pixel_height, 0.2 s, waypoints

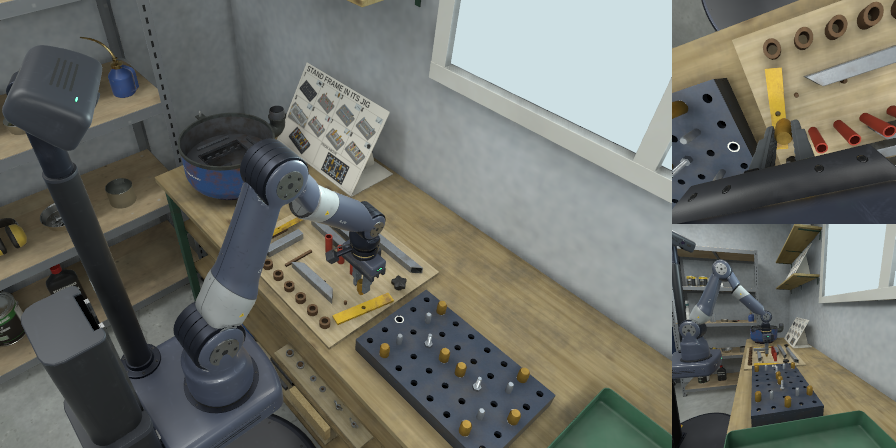R 71 1066 911, -1 100 1, -64 -1 77, 23. Base. Camera 1169, 0 68 73, 100 -1 0

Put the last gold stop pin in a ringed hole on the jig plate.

R394301099499501499477 B500500500
